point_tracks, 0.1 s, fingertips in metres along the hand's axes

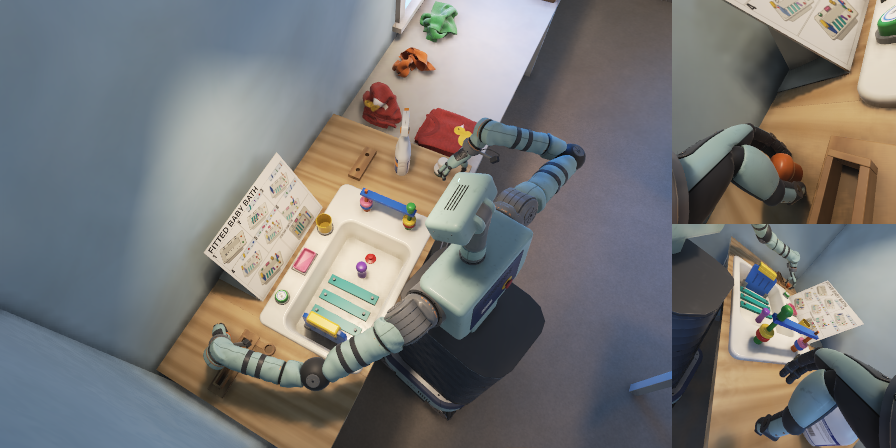R 407 -172 1602, 8 47 88, -96 28 -6, 56, tips 13 5 105, 18 73 105, 4 73 106. L -363 379 1537, 8 46 88, 51 74 -43, 32, tips 13 -17 105, 18 -62 105, 3 -62 105. Base. Camera 1597, -8 -47 -88
0: (457.3, 152.7, 1.496)
1: (462.2, 170.5, 1.604)
2: (441.7, 176.5, 1.599)
3 thumb: (0.013, 0.005, 0.105)
4 index: (0.018, 0.073, 0.105)
5 middle: (0.004, 0.073, 0.106)
10: (215.1, 327.0, 1.431)
11: (229.3, 343.2, 1.525)
12: (222.9, 330.0, 1.548)
13 thumb: (0.013, -0.017, 0.105)
14 index: (0.018, -0.062, 0.105)
15 middle: (0.003, -0.062, 0.105)
base: (0.000, 0.000, 0.000)

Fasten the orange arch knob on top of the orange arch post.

0: (457.3, 152.7, 1.496)
1: (462.3, 170.5, 1.604)
2: (441.6, 176.6, 1.599)
3 thumb: (0.013, 0.005, 0.104)
10: (215.0, 327.0, 1.430)
11: (228.7, 342.2, 1.527)
12: (223.3, 331.0, 1.546)
13 thumb: (0.013, -0.021, 0.105)
14 index: (0.018, -0.057, 0.105)
15 middle: (0.003, -0.057, 0.105)
